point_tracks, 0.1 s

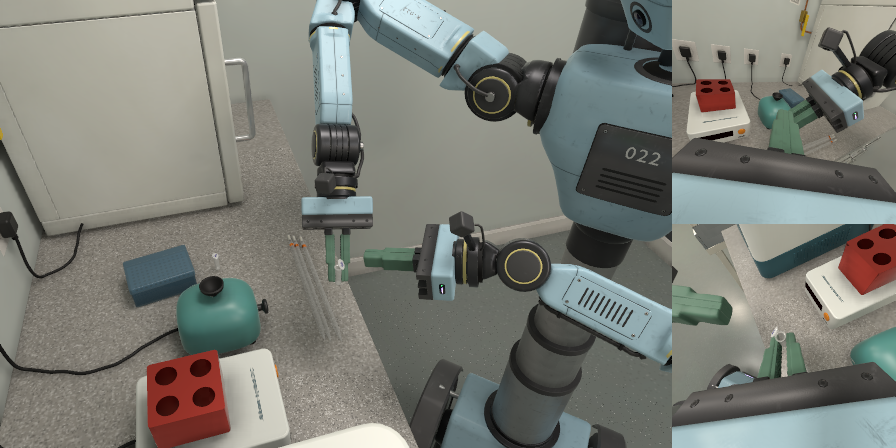R 3 80 827, 2 100 -9, -100 2 -3, 9. L 54 51 769, -95 -2 31, 25 -61 75, 0. Camera 770, 0 -77 -64
0: (335.6, 198.3, 0.838)
1: (346.1, 272.9, 0.828)
2: (328.0, 273.3, 0.827)
10: (455.0, 260.4, 0.732)
11: (373.2, 252.8, 0.776)
12: (370.5, 261.8, 0.761)

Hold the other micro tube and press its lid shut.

0: (339.2, 201.9, 0.837)
1: (351.3, 276.4, 0.826)
2: (335.9, 277.3, 0.825)
10: (453.9, 260.6, 0.732)
11: (372.2, 253.0, 0.776)
12: (369.5, 262.0, 0.761)
